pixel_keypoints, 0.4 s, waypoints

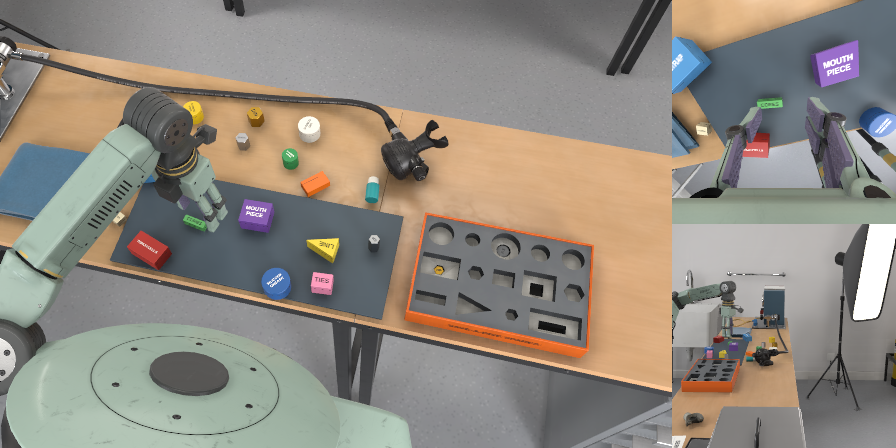R -232 -26 1058, 3 46 89, 88 41 -24, 57. Camera 1000, -2 -46 -89

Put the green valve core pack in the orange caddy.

R334430524333473520371495524
